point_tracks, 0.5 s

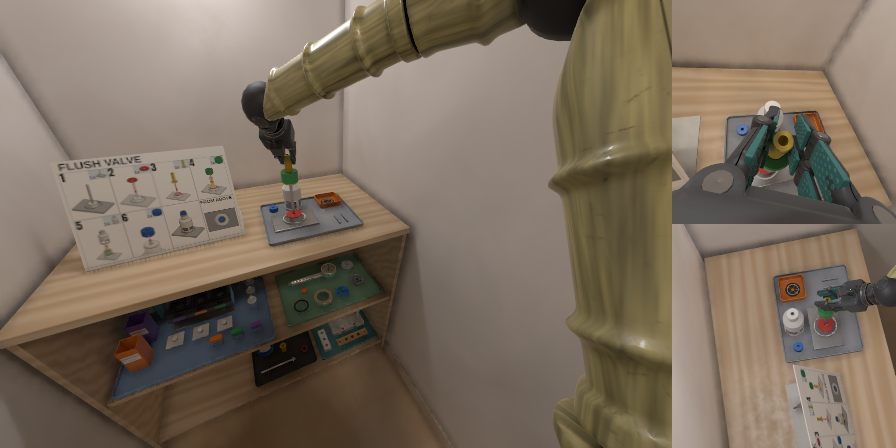R -153 -219 707, 1 15 99, 100 1 -1, 23. Base. Camera 450, 0 -84 -54
0: (276.2, 132.8, 0.588)
1: (279.7, 153.7, 0.707)
2: (293.2, 153.7, 0.707)
base: (0.000, 0.000, 0.000)

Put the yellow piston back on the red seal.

0: (278.2, 146.5, 0.608)
1: (282.5, 164.5, 0.727)
2: (293.2, 164.6, 0.726)
